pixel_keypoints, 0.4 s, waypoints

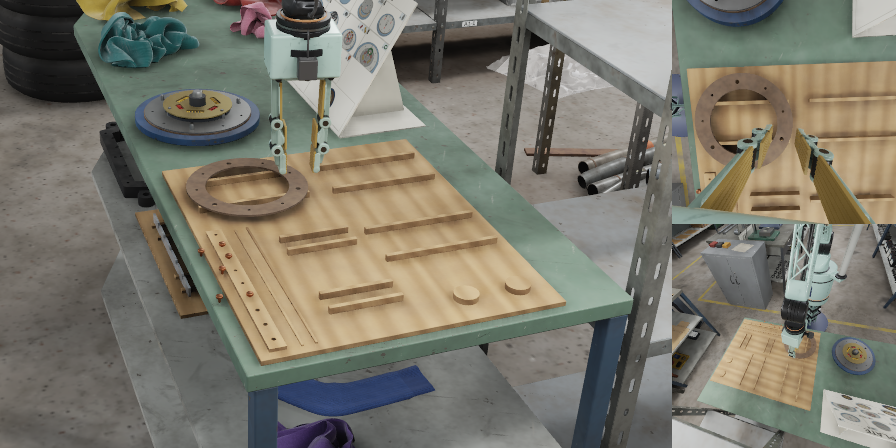R -66 -117 1892, -5 86 50, 98 -6 19, 45. Base. Camera 919, 4 -87 -50

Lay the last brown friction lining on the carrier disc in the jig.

R462330512443424511479421511
